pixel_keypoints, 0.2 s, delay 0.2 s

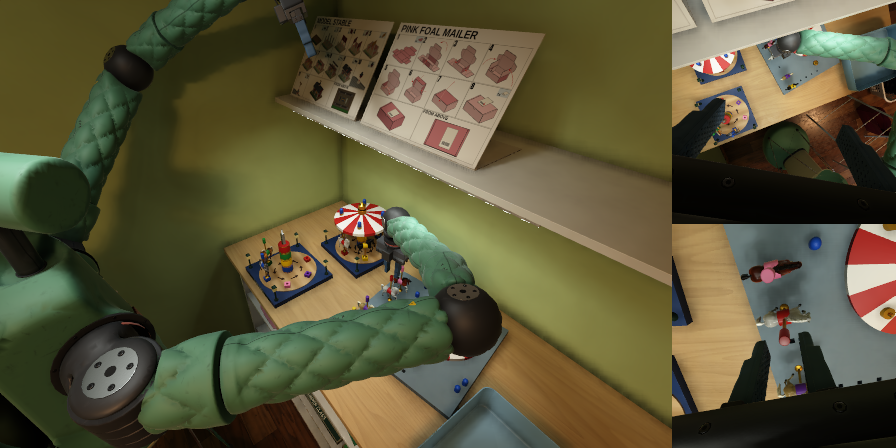R 191 161 1166, 4 82 58, 71 38 -59, 30. L -60 -420 831, 36 82 43, 5 45 -89, 110. Base. Camera 968, -4 -82 -58

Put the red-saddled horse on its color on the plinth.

R557533507 L454160499474241499475241499 B500500500
